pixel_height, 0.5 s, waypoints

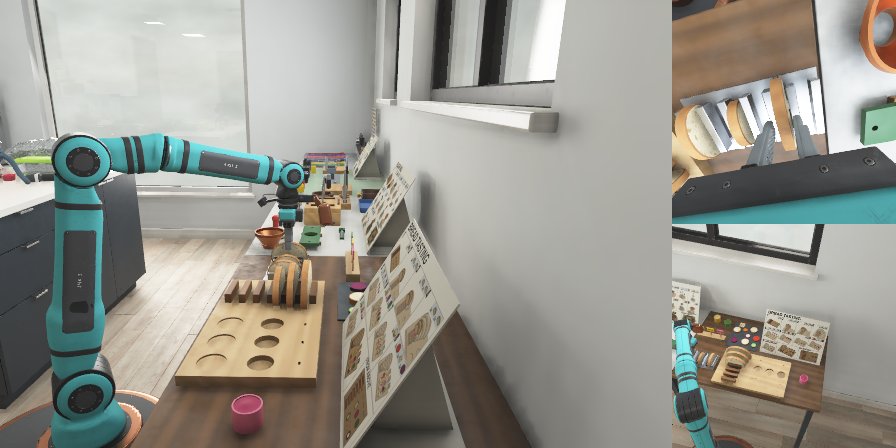R -146 455 1362, 0 100 0, 1 0 100, 26. Base. Camera 520, 0 27 96, 100 -1 0

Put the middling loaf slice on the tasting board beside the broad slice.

R288239076500500500484 B500500500
